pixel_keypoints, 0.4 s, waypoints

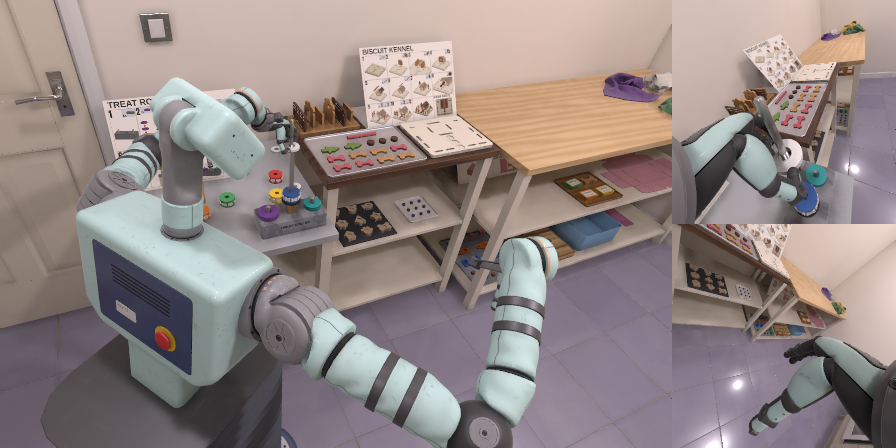R 343 137 914, -8 75 65, 53 -53 67, 81, tips 13 -10 103, 18 89 104, 3 90 105. L -121 -211 1238, 38 79 49, -29 60 -75, 26, tips 14 -13 91, 14 -66 91, 6 -37 57. Base. Camera 942, 8 -75 -65

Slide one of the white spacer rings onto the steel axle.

R684535500t500500500i500500500 L437368545454426548457419538t500497499i500503499m500501501 B500500500
